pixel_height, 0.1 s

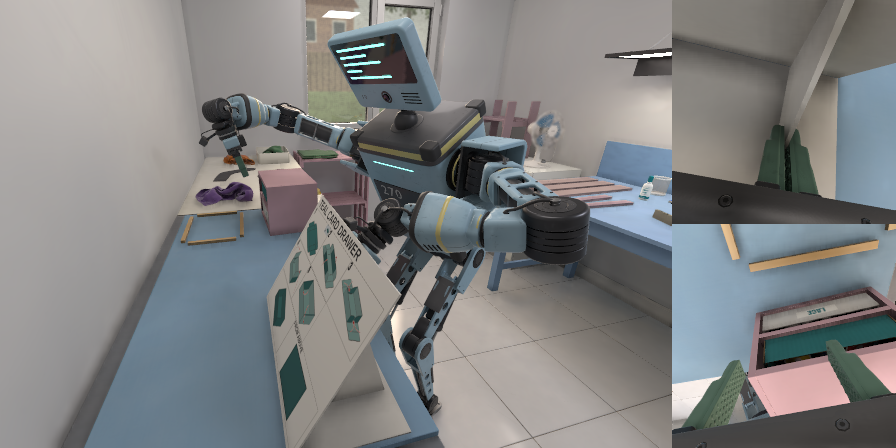R -321 263 1127, 29 95 10, -32 0 95, 80. L -9 420 662, -68 71 -19, -26 0 97, 2. Base. Camera 509, 0 38 92, 100 -1 0

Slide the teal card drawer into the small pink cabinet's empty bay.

R243169247 L330281090500500500520
